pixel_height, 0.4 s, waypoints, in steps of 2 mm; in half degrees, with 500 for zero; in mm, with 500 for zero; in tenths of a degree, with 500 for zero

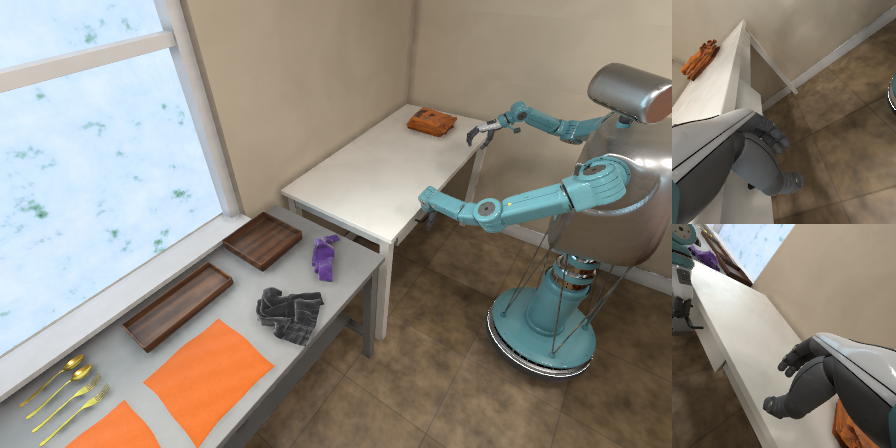R 632 817 1501, -24 97 5, -95 -25 19, 44, tips 15 18 125, 21 76 125, 4 77 125. L 381 1042 1194, -5 99 -11, -39 -12 -91, 41, tips 15 -18 124, 21 -75 126, 5 -74 125. Base. Camera 1759, -3 65 76, 100 4 0

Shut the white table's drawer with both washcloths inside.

R476144471500500500506t500497500i500504500m500502500 L430224359500498500502t500501500i500500500m497495501 B500500500
